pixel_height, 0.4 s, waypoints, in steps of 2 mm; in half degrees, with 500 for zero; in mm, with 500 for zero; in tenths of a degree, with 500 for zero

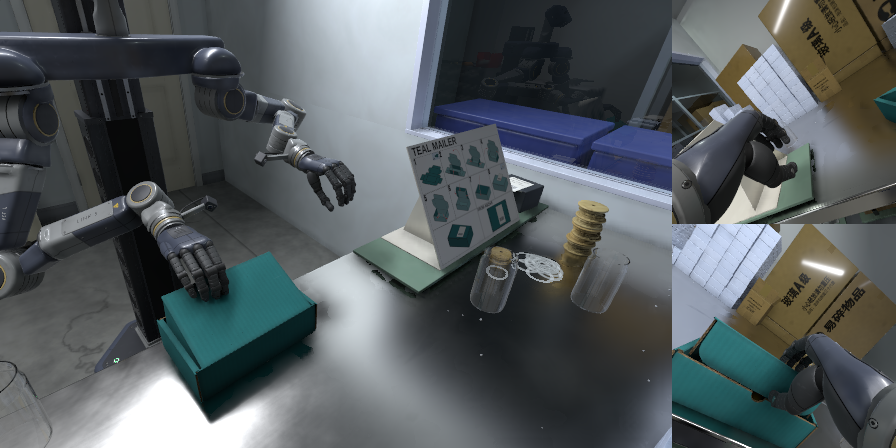R -197 428 509, 42 79 -45, 54 -61 -58, 46, tips 15 17 124, 21 78 125, 4 79 125, -13 77 121, -28 75 110. L 17 374 777, 44 79 -42, -57 61 55, 31, tips 15 -24 124, 21 -69 125, 4 -70 125, -13 -70 121, -28 -72 109. Base. Camera 1275, 2 49 87, 100 -5 0

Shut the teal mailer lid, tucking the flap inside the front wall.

R213289422513500512484t500506499i500495499m500497499r500499500l500499500 L335202450500500500501t500499500i500500500m500500500r500500500l500500500 B500500500
